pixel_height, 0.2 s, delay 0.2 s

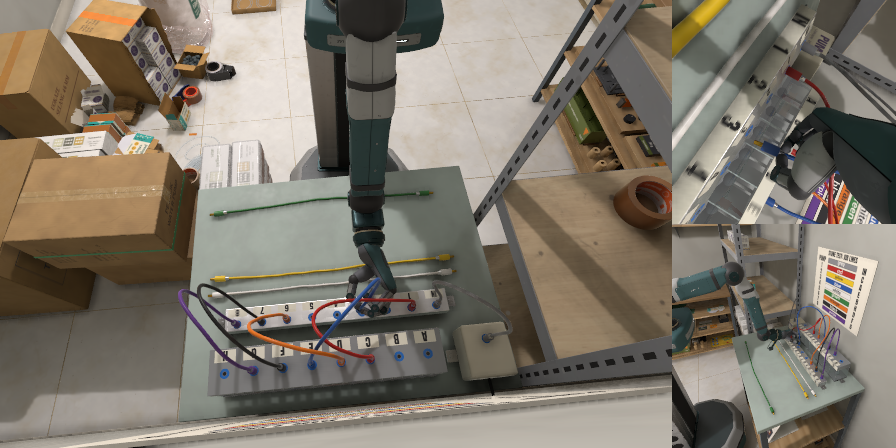R 24 745 163, -55 30 -78, 81 0 -58, 0, tips 18 36 106, 19 53 108, 6 45 63. Base. Camera 827, -3 90 44, 100 3 0

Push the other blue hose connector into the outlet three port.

R359316080500499500501t501513493i503488492m500500501 B500500500
